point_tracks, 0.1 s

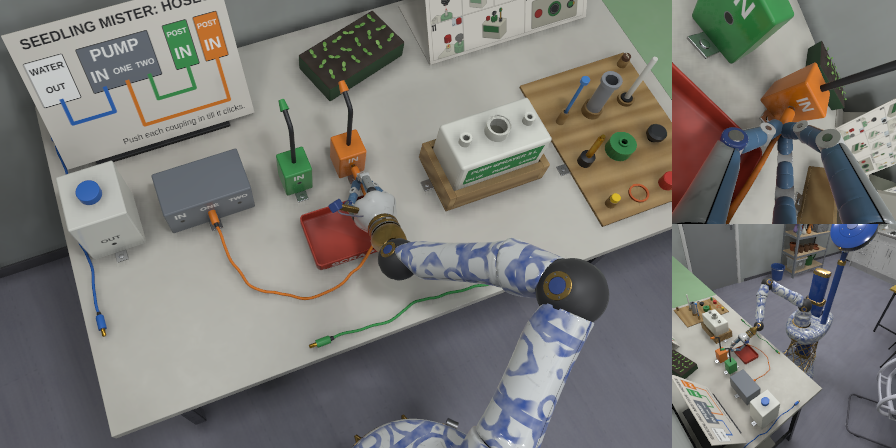R 52 -85 1337, -23 -59 77, 78 -59 -21, 1, tips 0 -10 147, 4 2 145, -8 6 147. Base. Camera 1242, 2 -40 -91
0: (376.8, 215.4, 1.244)
1: (356.3, 184.8, 1.339)
2: (364.2, 178.7, 1.334)
3: (0.000, -0.010, 0.147)
4: (0.004, 0.002, 0.145)
5: (-0.008, 0.006, 0.147)
base: (0.000, 0.000, 0.000)

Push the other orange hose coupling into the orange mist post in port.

0: (379.8, 217.9, 1.258)
1: (355.8, 182.2, 1.342)
2: (363.4, 176.3, 1.337)
3: (0.000, -0.003, 0.144)
4: (0.001, 0.000, 0.142)
5: (0.000, 0.000, 0.143)
